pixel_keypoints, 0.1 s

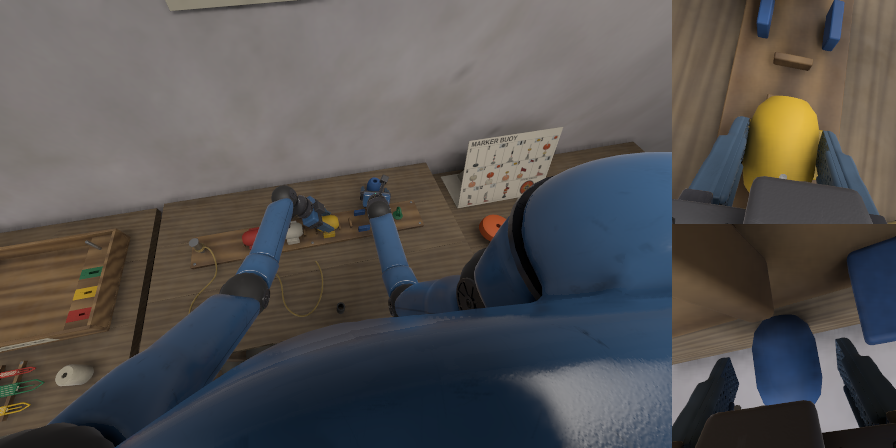R 155 -133 1006, 7 -43 90, -100 -7 4, 82. L -31 -9 914, 56 31 77, 20 85 -49, 57. Base. Camera 855, 0 -49 -87

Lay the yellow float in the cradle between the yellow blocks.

R539463513545449513528448511 L470479505493511500489480508
